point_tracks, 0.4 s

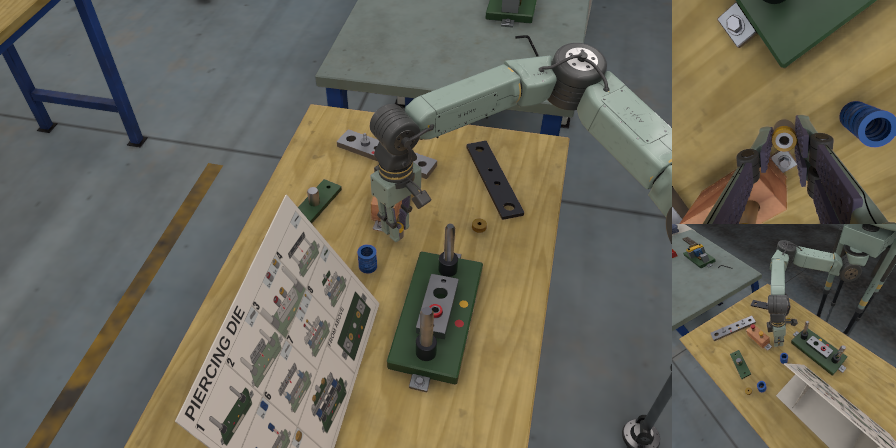R 123 2 1354, 8 68 73, -80 49 -36, 23. Base. Camera 1048, -8 -68 -73
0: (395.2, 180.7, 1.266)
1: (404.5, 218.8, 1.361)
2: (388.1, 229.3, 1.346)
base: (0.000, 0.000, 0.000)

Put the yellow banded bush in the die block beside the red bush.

0: (398.3, 190.6, 1.200)
1: (404.2, 233.7, 1.289)
2: (394.5, 237.0, 1.286)
